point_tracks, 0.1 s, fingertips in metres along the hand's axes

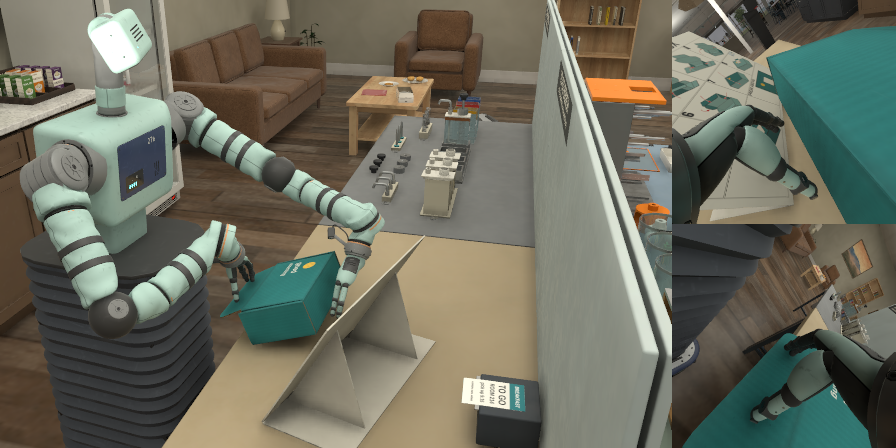R -229 157 1603, 14 91 38, 17 -40 90, 81, tips 13 -11 103, 18 89 104, 4 90 105. L 8 185 1547, -17 88 44, 20 -41 89, 81, tips 13 11 103, 18 -89 104, 3 -89 105. Base. Camera 878, -1 -91 -41
0: (231.9, 243.0, 1.557)
1: (235.6, 297.4, 1.558)
2: (247.6, 277.2, 1.648)
3 thumb: (0.013, -0.011, 0.103)
4 index: (0.018, 0.089, 0.104)
5 middle: (0.004, 0.090, 0.105)
10: (347.5, 257.8, 1.494)
11: (342.6, 290.6, 1.592)
12: (334.1, 312.4, 1.502)
13 thumb: (0.013, 0.011, 0.103)
14 index: (0.018, -0.089, 0.104)
15 middle: (0.003, -0.089, 0.105)
base: (0.000, 0.000, 0.000)

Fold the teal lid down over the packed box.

0: (235.8, 240.9, 1.552)
1: (238.7, 295.5, 1.553)
2: (250.5, 275.4, 1.643)
4 index: (0.018, 0.090, 0.104)
5 middle: (0.003, 0.090, 0.105)
10: (352.2, 257.5, 1.491)
11: (347.3, 290.4, 1.589)
12: (339.1, 312.4, 1.499)
13 thumb: (0.012, 0.011, 0.103)
14 index: (0.017, -0.090, 0.104)
15 middle: (0.003, -0.090, 0.105)
